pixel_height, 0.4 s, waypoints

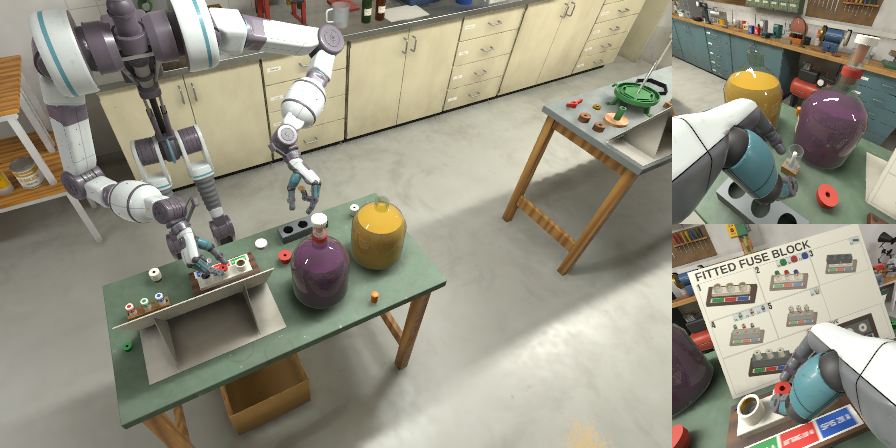R -373 1111 824, 72 69 -7, -6 -3 -100, 11, tips 24 36 153, 24 79 155, 9 55 81. L -111 1023 1021, -19 77 -61, -95 1 30, 23, tips 21 -27 154, 22 -88 155, 8 -54 93. Base. Camera 1185, 1 74 68, 100 -1 0

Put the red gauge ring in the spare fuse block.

R220266072500500501502t500499500i500501500m500499502 L300206162500500499501t500500500i500500500m501500499 B500500500
